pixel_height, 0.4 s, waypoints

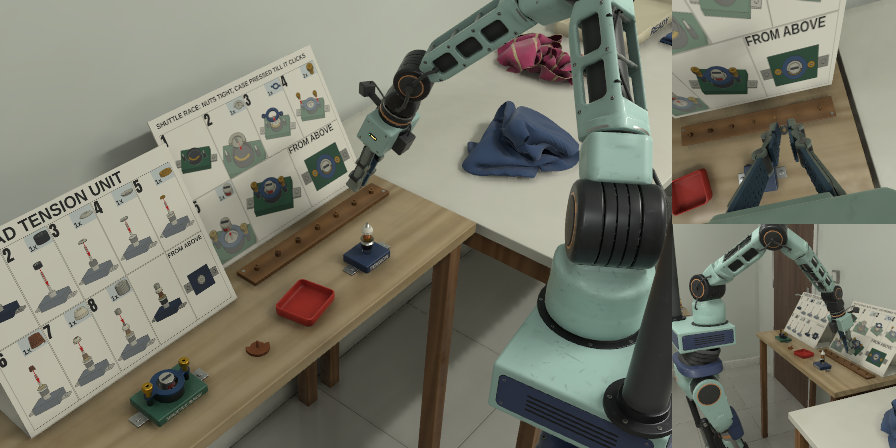R 44 931 1400, -32 91 26, 62 0 79, 15. Base. Camera 1035, 0 60 80, 100 0 0

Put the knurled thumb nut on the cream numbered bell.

R366194128499480500485 B500500500
